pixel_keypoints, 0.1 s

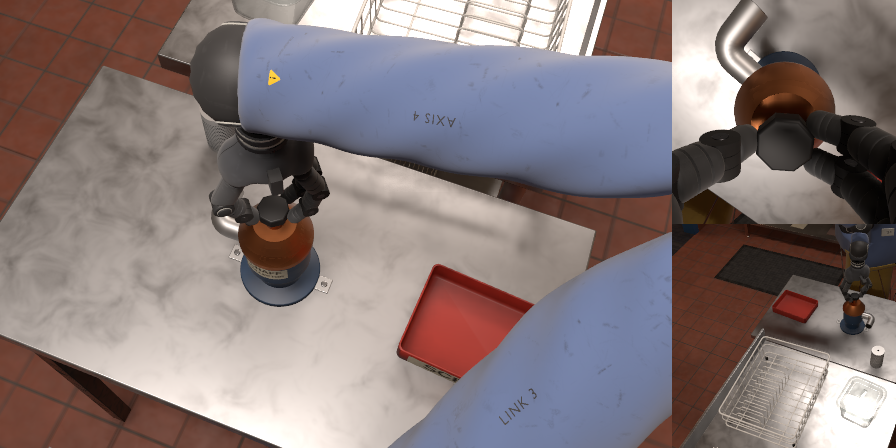R -83 -21 957, -2 44 90, 95 -27 15, 32, tips 0 -29 176, 15 25 177, -15 26 177. Camera 1918, 2 -44 -90

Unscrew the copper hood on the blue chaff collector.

R430402499425486498447462501t500529488i500478492m500478492
